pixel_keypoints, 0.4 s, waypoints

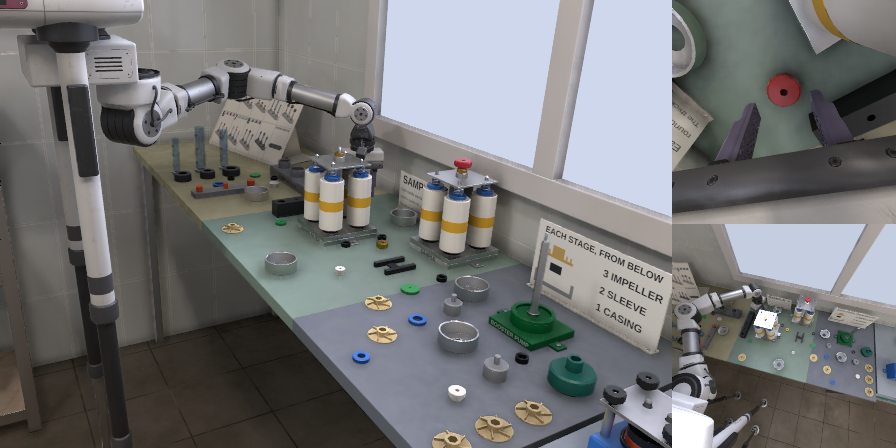R 67 -88 1679, -3 93 36, -99 3 -16, 53. Base. Camera 588, 4 -93 -36

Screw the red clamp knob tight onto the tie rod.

R524411509
